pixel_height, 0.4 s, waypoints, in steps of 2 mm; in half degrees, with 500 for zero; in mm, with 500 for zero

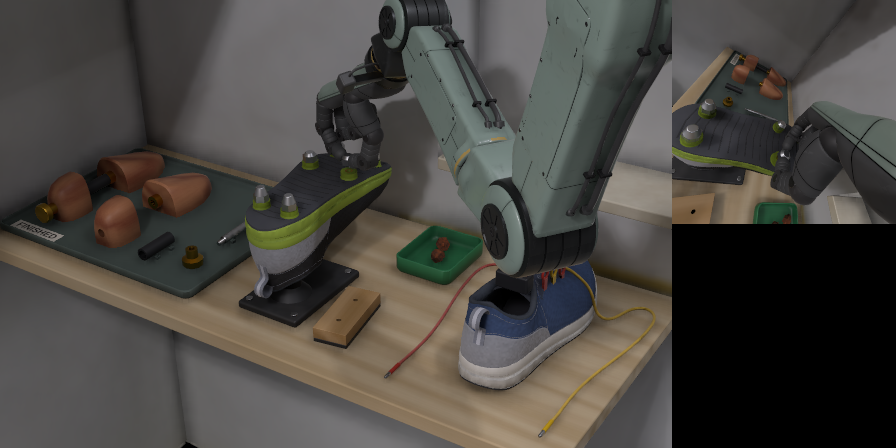R -8 678 1389, 0 100 -1, -57 1 82, 5, tips 23 38 128, 25 70 130, 8 54 76, -14 51 67. Camera 1647, -2 49 87, 100 4 0

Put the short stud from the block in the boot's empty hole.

R349169479500505500495t501505498i501495498m500500500r500499500
